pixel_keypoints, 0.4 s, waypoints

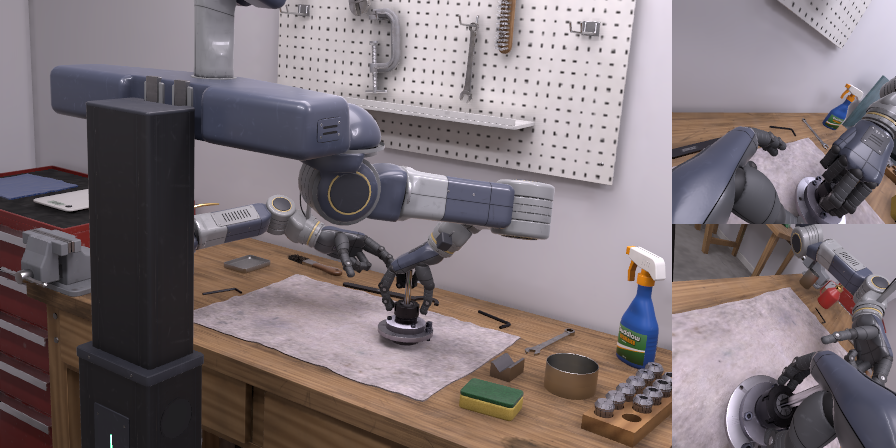R 142 164 1745, -4 96 26, -94 -13 33, 53, tips 13 13 124, 24 81 125, 6 80 125, -10 40 65, -21 39 58. L 73 93 1836, 49 66 -57, -81 11 -57, 93, tips 15 7 124, 24 -101 125, 7 -101 125, -10 -40 66, -22 -39 59. Base. Camera 677, 4 -97 -26

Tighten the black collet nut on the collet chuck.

R573535501582617516556623485t501506500i500495500m500495500r500500501l501500499 L505508501513569502552559499t500500500m500500500r500500500l500500500 B500500500
